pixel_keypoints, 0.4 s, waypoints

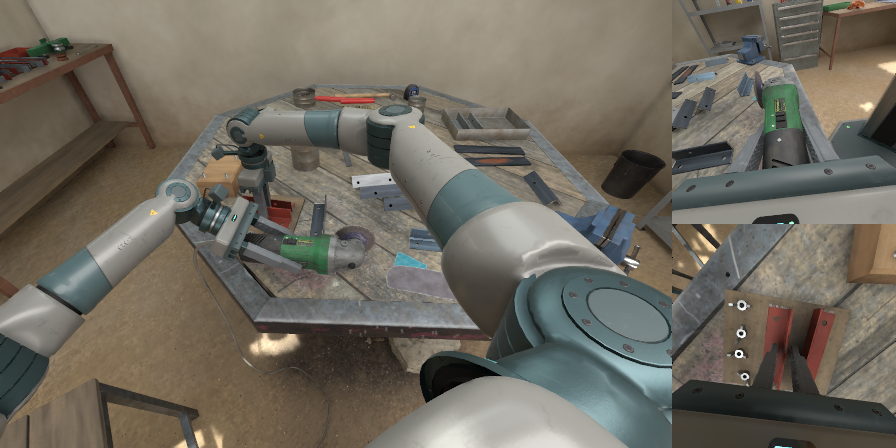R -202 -32 848, 0 72 70, 13 -69 71, 22. L -83 67 641, 86 43 30, -10 69 -72, 60. Base. Head -39 44. Camera 600, 0 -72 -70

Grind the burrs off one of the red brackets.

R422430499428485509431479490 L408509497458562501463525490
